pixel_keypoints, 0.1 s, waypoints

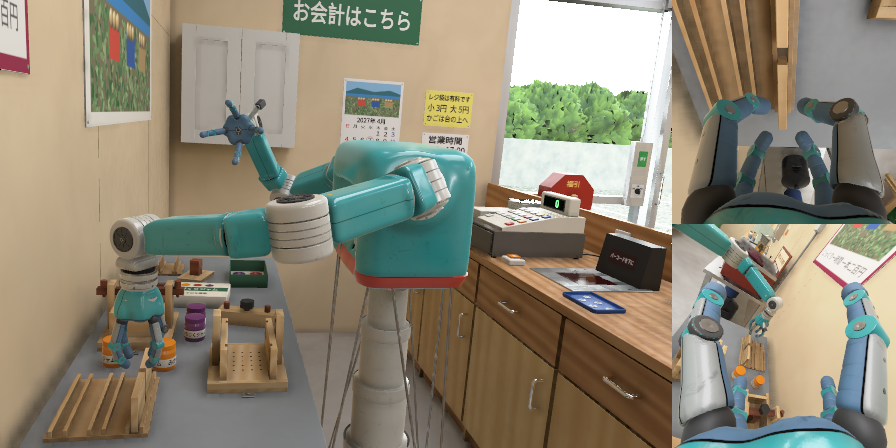R -259 -227 1404, -4 25 -97, -100 5 5, 126, tips 0 -73 123, 72 0 123, 0 72 123, -72 0 123. L -341 229 975, -6 98 19, 54 -13 83, 39, tips 0 26 123, 26 0 123, 0 -26 123, -26 0 123. Base. Camera 1332, 6 -98 -19

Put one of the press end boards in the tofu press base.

R405356500425360500367366500 L304597500317688498290703502t500500500i500500500m500500500r499500500 B500500500
